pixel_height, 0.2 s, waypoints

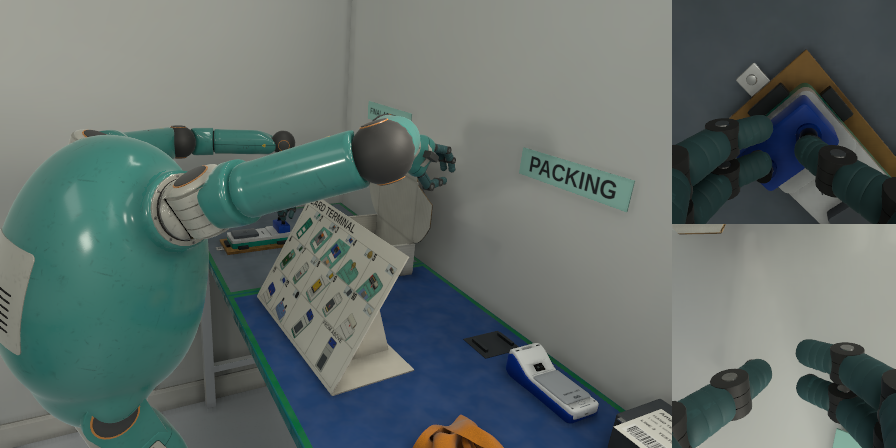R 261 310 1177, 66 49 57, 31 -87 39, 13, tips 0 -16 145, 12 15 146, -12 15 147. L -139 568 1568, 3 100 5, -36 6 -93, 12, tips 0 15 145, 12 -15 147, -12 -14 146. Base. Camera 659, 1 35 94, 100 -4 0

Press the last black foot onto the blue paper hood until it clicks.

R443172350500500500501t500500500i500501500m500501500 L285213094500500500525t500518501i500487500m500487500 B500500500
